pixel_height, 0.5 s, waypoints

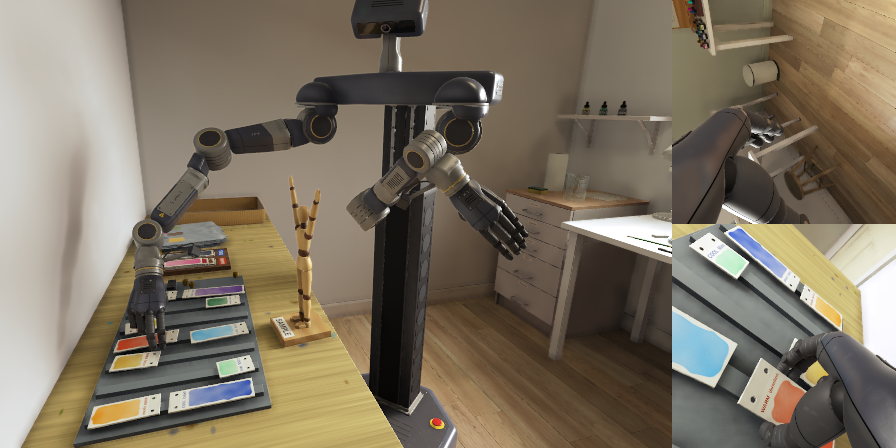R -394 503 818, 1 100 -3, 30 -3 -95, 51, tips 15 14 125, 24 80 125, 6 80 125, -10 41 62, -21 39 56. L 337 257 822, 63 65 42, -31 -29 91, 96, tips 15 12 123, 21 -106 124, 4 -106 125, -13 -107 122, -28 -104 102. Base. Camera 533, 0 27 96, 100 -1 0

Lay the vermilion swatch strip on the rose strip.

R158309066500540500485t500504500i500498500m500498500r500500500l500500500 L492236276500500500500 B500500500
